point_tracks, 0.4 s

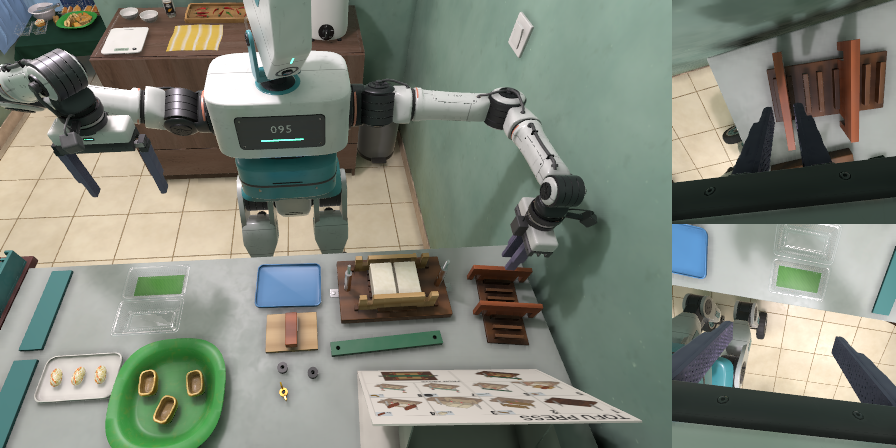R -433 -76 794, -2 59 80, -100 6 -7, 128. L 432 88 944, -2 59 81, -6 81 -59, 26. Base. Camera 1712, 2 -59 -80
0: (100.3, 142.8, 0.697)
1: (164.1, 184.8, 0.799)
2: (91.0, 188.6, 0.789)
10: (530.0, 231.0, 0.847)
11: (510.8, 266.7, 0.930)
12: (506.9, 250.7, 0.957)
base: (0.000, 0.000, 0.000)

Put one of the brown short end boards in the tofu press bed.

0: (100.3, 142.7, 0.697)
1: (164.1, 184.7, 0.799)
2: (91.0, 188.5, 0.789)
10: (527.1, 234.2, 0.856)
11: (508.9, 269.5, 0.939)
12: (504.8, 253.6, 0.967)
